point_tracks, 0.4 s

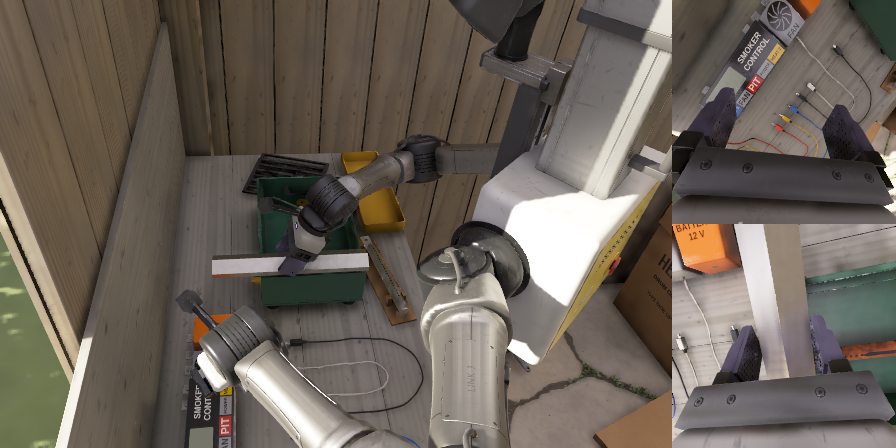R -100 70 1155, -52 68 52, -13 -67 73, 54. L -150 209 830, -20 36 91, 81 -47 36, 94. Base. Camera 965, 6 -74 -66
0: (316.0, 217.3, 1.092)
1: (288.0, 269.7, 1.128)
2: (285.7, 244.4, 1.182)
10: (237.6, 351.0, 0.721)
11: (267.1, 342.5, 0.850)
12: (200.1, 385.1, 0.809)
base: (0.000, 0.000, 0.000)

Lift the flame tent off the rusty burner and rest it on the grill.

0: (315.8, 218.2, 1.094)
1: (288.2, 273.6, 1.123)
2: (285.3, 242.5, 1.190)
10: (237.4, 350.9, 0.721)
11: (267.0, 342.5, 0.850)
12: (200.0, 385.1, 0.809)
